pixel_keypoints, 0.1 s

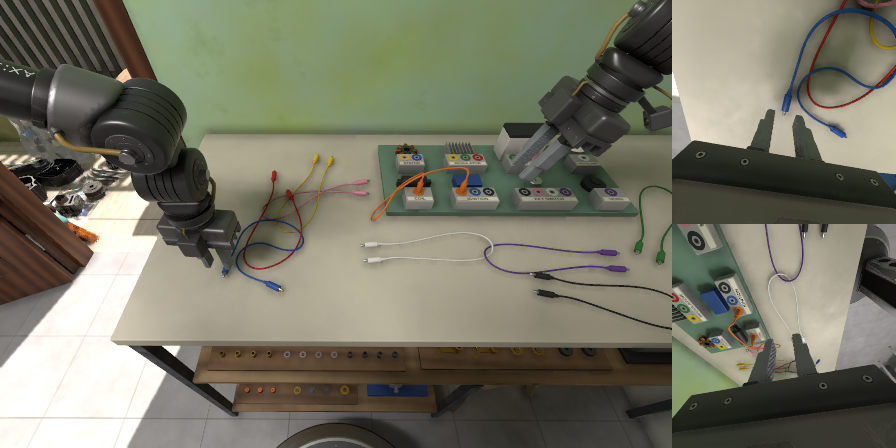R 302 -92 501, -34 60 72, -1 77 -64, 24. L -217 68 580, 0 64 77, 100 7 -6, 26. Base. Camera 536, 0 -64 -77

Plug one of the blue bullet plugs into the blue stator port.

R758313501 L366510541398569535374566535 B500500500
